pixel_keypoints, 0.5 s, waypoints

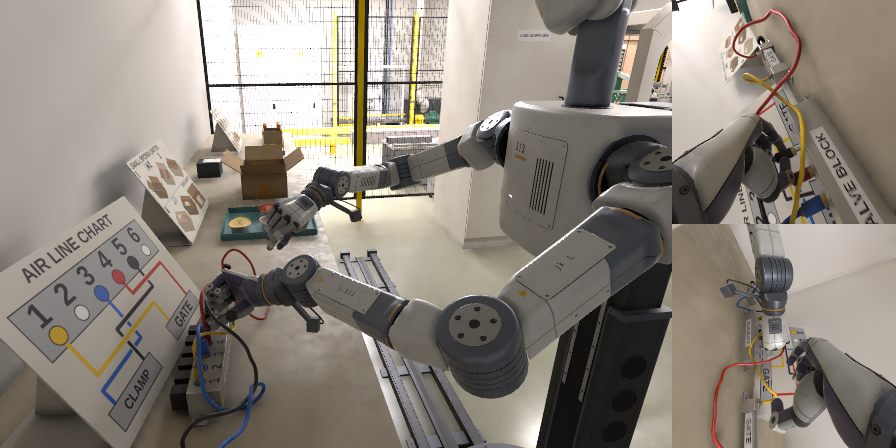R -138 55 938, -63 78 8, -16 -3 -99, 36, tips 15 12 111, 15 82 113, 6 44 75, -10 40 66, -21 39 59. L -249 181 793, -83 51 -21, 40 29 -87, 2, tips 18 -34 106, 18 -57 109, 6 -45 62, -10 -43 56, -22 -42 51. Base. Camera 525, -1 -93 -35

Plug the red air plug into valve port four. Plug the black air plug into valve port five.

R469474500441535504432537497t500500501i500500499m500500500r500500500l500500500 L424610512370665515368659509t502478486i505522484m500500500r500500500l501500501
